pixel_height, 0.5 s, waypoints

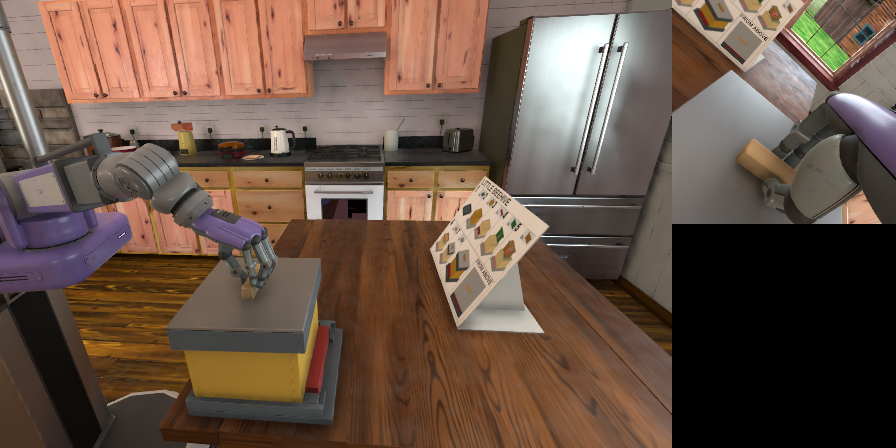R -146 290 501, 13 99 -2, 99 -13 -5, 18, tips 15 29 121, 21 62 123, 4 62 123, -12 62 119, -27 60 108. Base. Camera 494, -1 37 93, 100 3 0

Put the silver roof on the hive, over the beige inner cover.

R235235273500500500526t500487501i500516501m500516501r500516500l500518499 B500500500
